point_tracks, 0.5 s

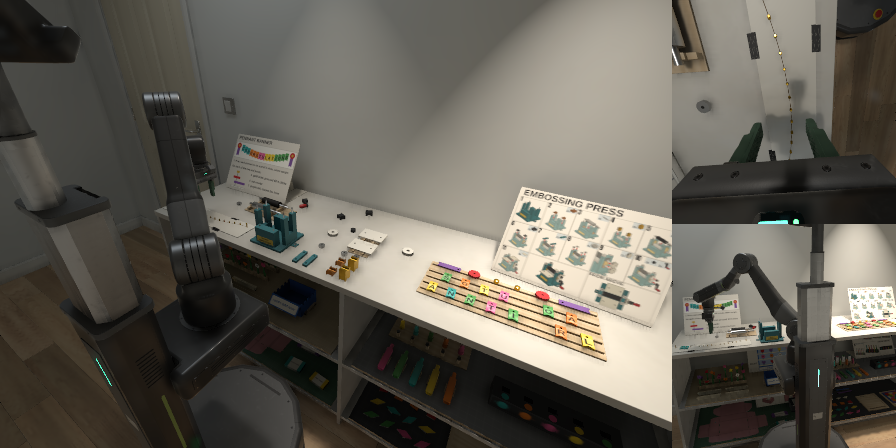R -569 -123 1335, -2 87 49, -53 41 -74, 57. Base. Camera 654, 1 -87 -49
0: (199.6, 168.7, 1.276)
1: (212.4, 192.0, 1.364)
2: (197.5, 197.9, 1.307)
base: (0.000, 0.000, 0.000)

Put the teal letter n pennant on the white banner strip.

0: (218.6, 164.1, 1.207)
1: (230.7, 189.1, 1.294)
2: (215.9, 195.2, 1.237)
